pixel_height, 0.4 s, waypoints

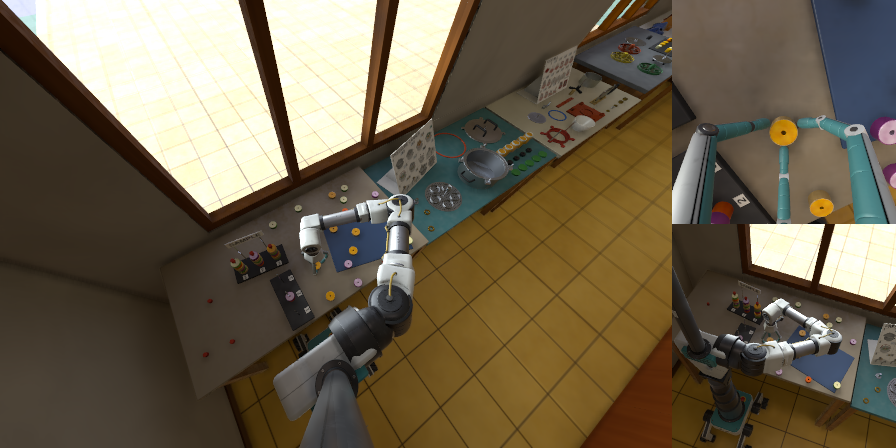R -99 1073 352, 0 100 0, 87 0 -49, 47, tips 0 -31 199, 26 15 199, -25 15 199. Base. Camera 1093, 0 88 48, 100 0 0

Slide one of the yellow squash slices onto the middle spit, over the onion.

R316265014500500500479t500508500i493496500m507496500
